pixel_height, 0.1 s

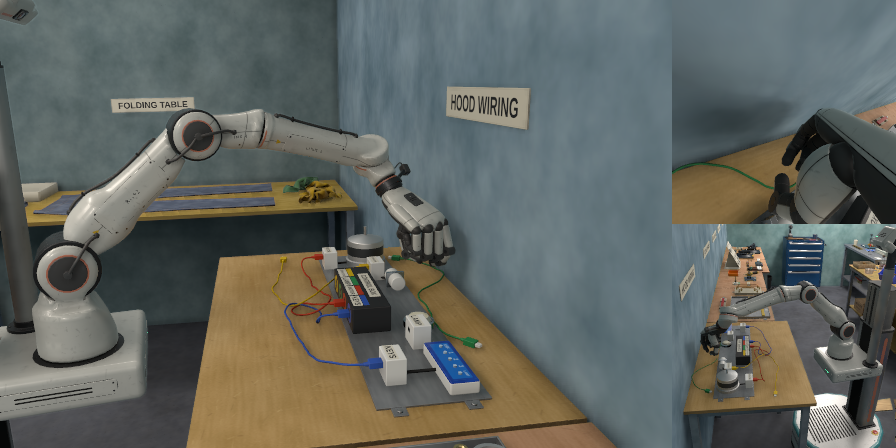R 203 425 1272, 5 100 5, 72 0 -69, 5, tips 25 48 154, 26 85 156, 9 62 105, -14 57 94, -30 56 85. Base. Camera 483, 0 24 97, 100 2 0

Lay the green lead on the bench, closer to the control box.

R426275029501497500501t500500500i500500500m500500500r500500500l500500500 B500500500
